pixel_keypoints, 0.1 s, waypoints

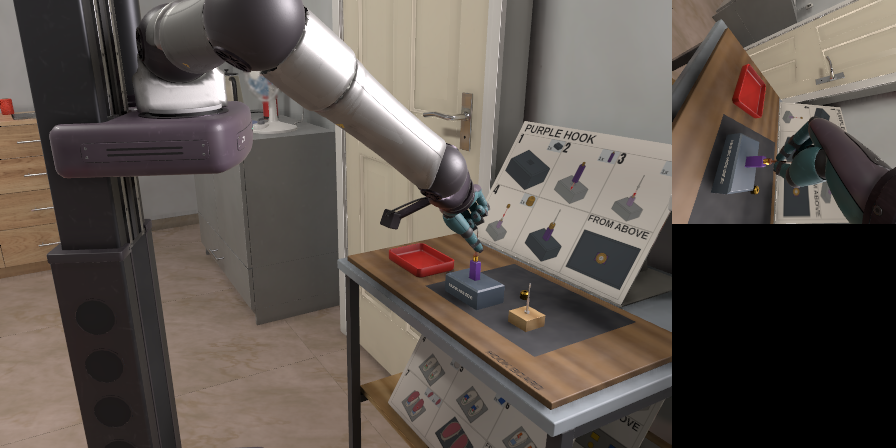R 244 33 965, 56 73 40, -5 -45 89, 0, tips 15 38 124, 17 52 126, 6 44 73, -10 40 65, -21 39 59. Base. Camera 461, -3 -95 -32

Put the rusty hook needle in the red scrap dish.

R604430493639512494636504494t500503499i500497499m500500499r500500498l501500499 B499500500
